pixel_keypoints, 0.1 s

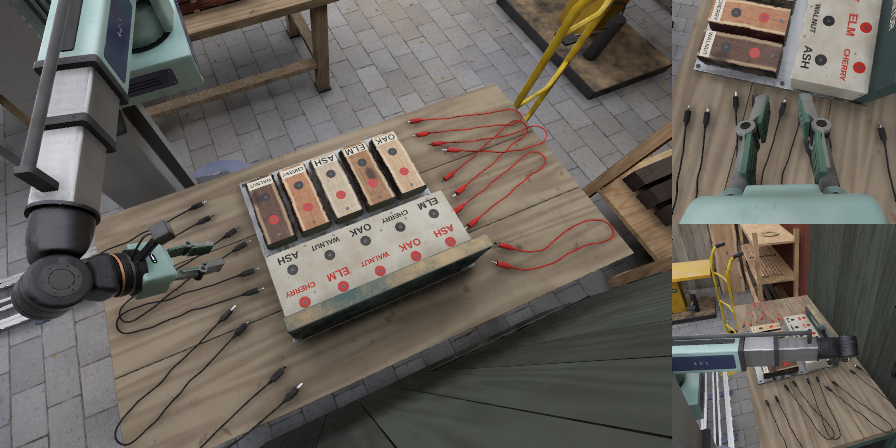R -230 60 621, 56 -9 82, 60 73 -33, 30. Base. Camera 1606, -1 -41 -91

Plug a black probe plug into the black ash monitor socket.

R305568500 B512500464
